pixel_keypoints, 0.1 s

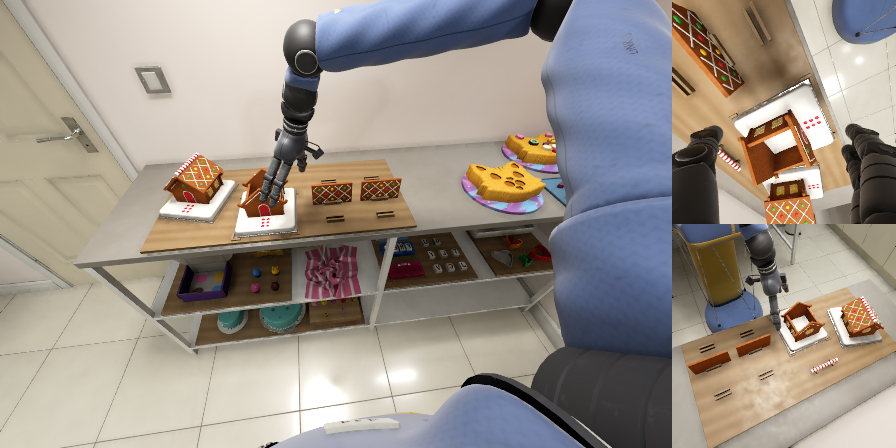R -148 -127 751, -26 61 75, -42 63 -65, 152, tips 0 -92 177, 15 90 178, -15 91 178. Base. Camera 615, 0 -70 -72

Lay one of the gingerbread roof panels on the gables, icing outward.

R465393504475418504438459517t500500500i500500500m500500500 B500500500
